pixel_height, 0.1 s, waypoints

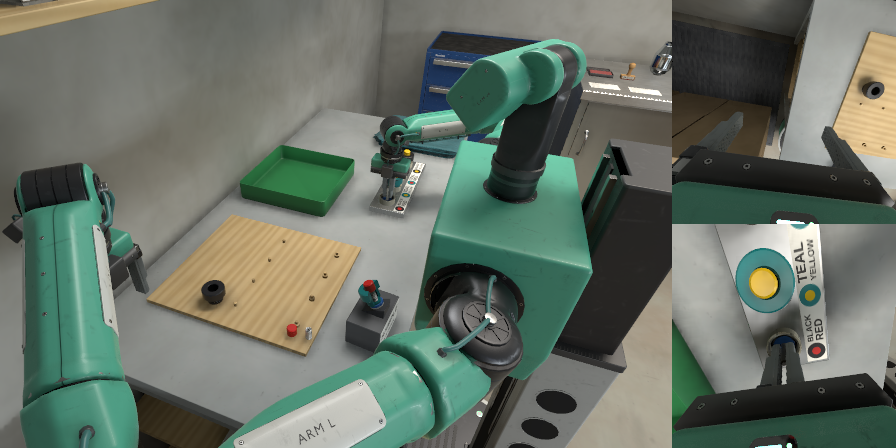R 178 712 1118, 1 100 0, 92 -1 -38, 7. L -324 488 421, -1 100 0, 35 0 94, 110. Camera 767, 1 60 80, 100 -2 0

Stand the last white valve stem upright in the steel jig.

R387192055501500501544 L111312278500500499500
